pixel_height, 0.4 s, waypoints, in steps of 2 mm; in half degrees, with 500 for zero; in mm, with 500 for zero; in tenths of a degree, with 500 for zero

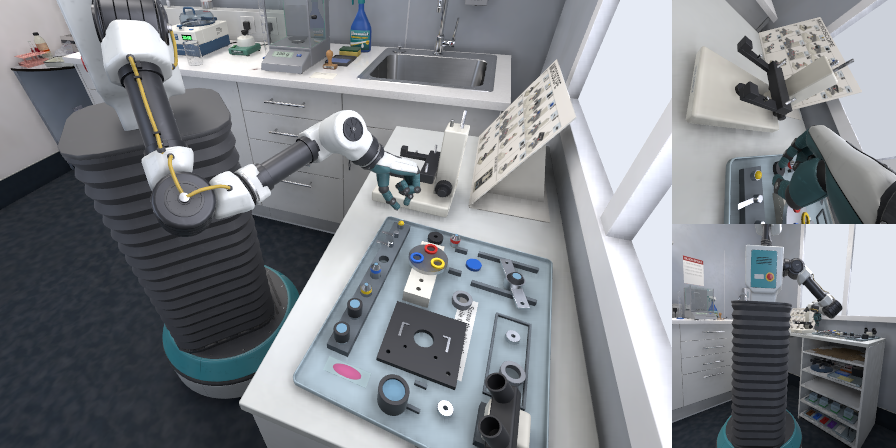R 135 472 626, 22 95 -24, 90 -10 43, 3, tips 16 34 122, 17 60 123, 6 44 73, -10 41 65, -21 39 59. Base. Camera 1382, -2 65 76, 100 3 0

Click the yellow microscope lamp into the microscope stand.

R402211442497502502514t500491502i499510502m500500500r500500501l500500501 B500500500
